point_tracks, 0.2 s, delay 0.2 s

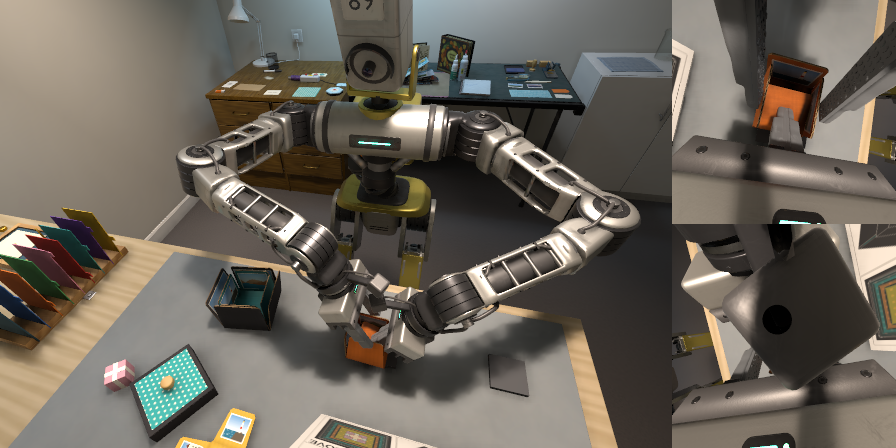R 62 187 596, 47 73 50, -30 67 -68, 56. L 81 223 623, -44 55 71, 29 -66 69, 0. Base. Camera 634, -7 -73 -68
0: (338.5, 283.5, 0.536)
1: (373.1, 307.1, 0.622)
2: (363.8, 343.7, 0.570)
10: (415.7, 317.7, 0.538)
11: (378.2, 334.3, 0.630)
12: (376.1, 343.8, 0.616)
base: (0.000, 0.000, 0.000)

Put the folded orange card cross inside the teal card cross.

0: (338.5, 283.4, 0.536)
1: (373.1, 307.1, 0.622)
2: (363.8, 343.7, 0.570)
10: (422.0, 314.3, 0.526)
11: (382.8, 331.7, 0.618)
12: (380.8, 341.3, 0.604)
